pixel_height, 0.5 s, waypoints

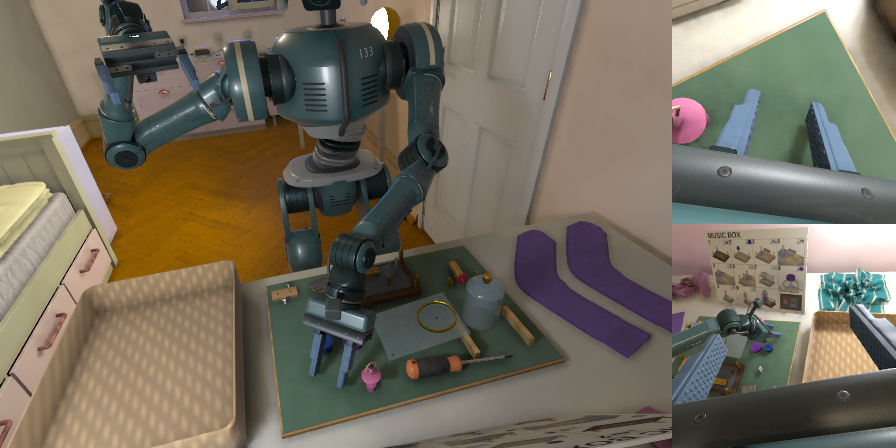R -297 124 619, 47 43 -77, -85 -1 -52, 110. L -50 557 392, -25 83 -50, -89 0 46, 42. Base. Camera 590, -4 55 84, 100 7 0

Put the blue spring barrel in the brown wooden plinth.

L326359064
